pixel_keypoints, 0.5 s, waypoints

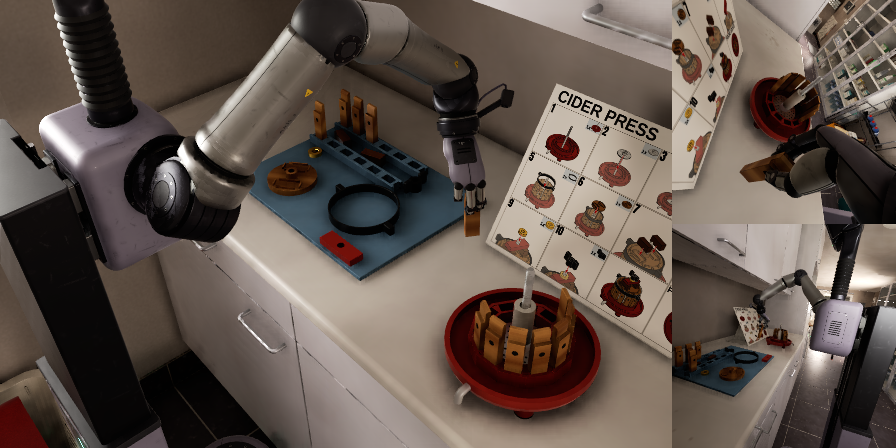R 217 -37 1165, 12 64 76, 7 76 -65, 10, tips 13 28 104, 20 50 106, 5 50 106, -9 35 47. Base. Camera 868, -7 -78 -63

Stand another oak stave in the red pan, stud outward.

R686437419693519413687534420t501511496i499494498m500494498r500500500 B500500500
